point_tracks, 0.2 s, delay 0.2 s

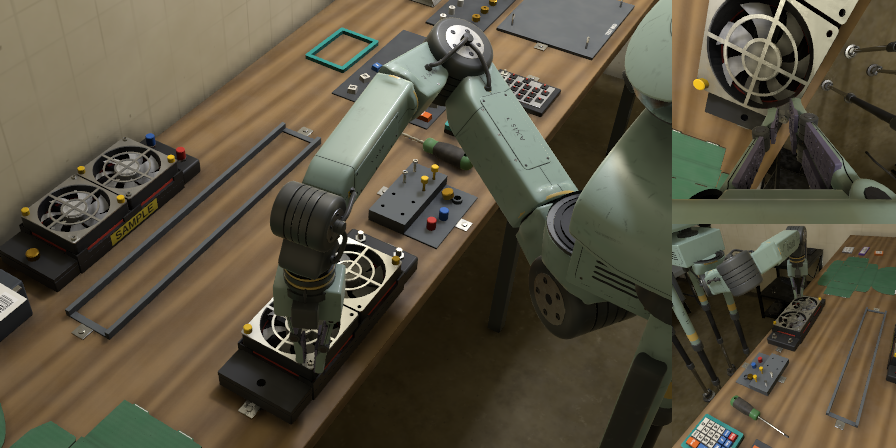R -34 170 1200, -1 73 69, 99 9 -9, 14. Base. Camera 1025, 1 -73 -68
0: (308.8, 289.3, 1.118)
1: (297.5, 348.7, 1.202)
2: (322.4, 351.4, 1.199)
base: (0.000, 0.000, 0.000)

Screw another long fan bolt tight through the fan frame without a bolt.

0: (304.7, 290.1, 1.117)
1: (296.4, 357.7, 1.191)
2: (315.4, 344.6, 1.207)
